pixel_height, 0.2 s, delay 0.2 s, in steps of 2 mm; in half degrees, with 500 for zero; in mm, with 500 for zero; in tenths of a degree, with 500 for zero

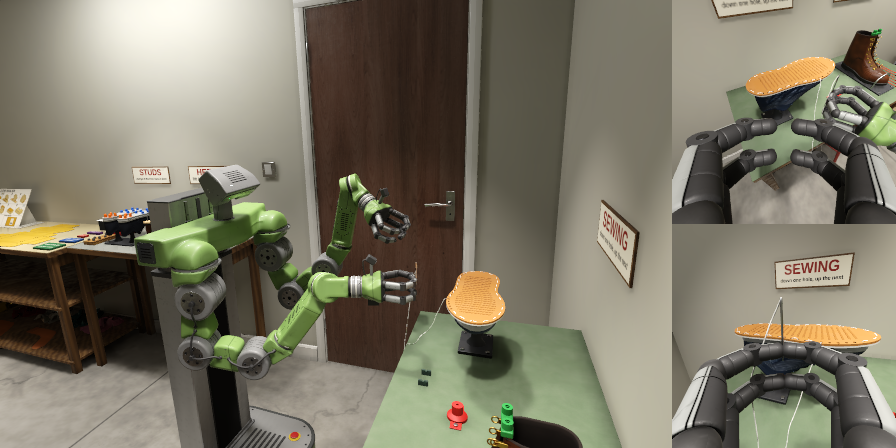R 196 441 1029, 100 0 -9, -9 0 -100, 0, tips 18 -7 131, 18 5 131, -18 6 130, -18 -6 130. L 182 354 1215, 56 53 -63, -76 4 -64, 13, tips 19 14 131, 18 -15 130, -18 -15 131, -18 15 130. Base. Camera 1444, -1 24 97, 100 5 0

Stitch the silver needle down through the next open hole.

R419285501500500499500t500504498i500494497m500495497r500504498 L403244542458519475499t500500500i500501500m500501500r500499500
